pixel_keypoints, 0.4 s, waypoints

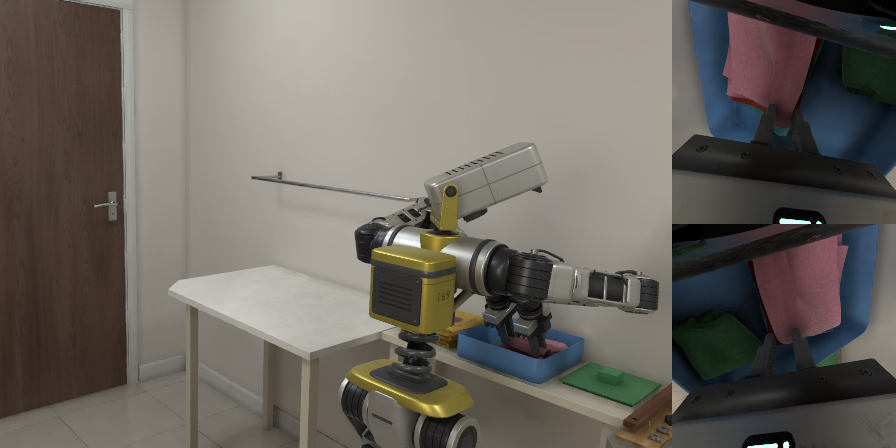R 570 347 1681, 32 85 42, 70 -51 50, 23. L 505 331 1759, 32 85 43, -70 51 -49, 23. Base. Camera 649, 4 -99 -16

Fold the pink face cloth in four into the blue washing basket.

R693628498695686497704670500 L661614498664669497674654500 B500500500
